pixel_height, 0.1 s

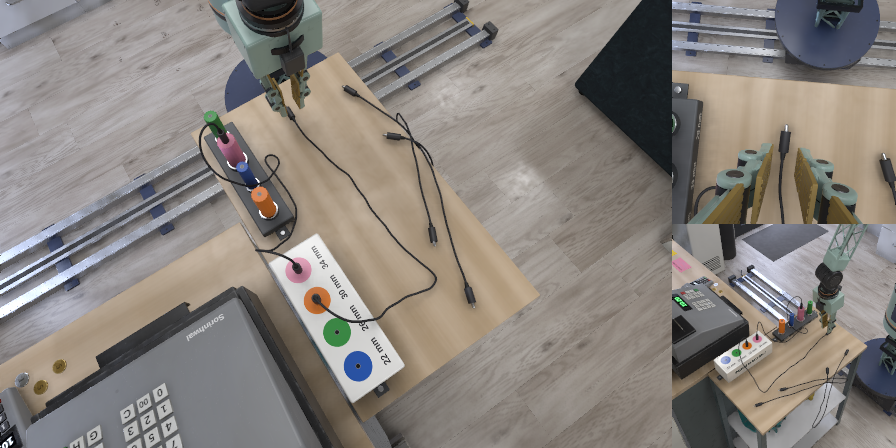R -121 631 480, -6 99 12, 87 0 49, 27. Camera 705, -4 94 33, 100 4 0

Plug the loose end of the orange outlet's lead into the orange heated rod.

R289106042499499501500
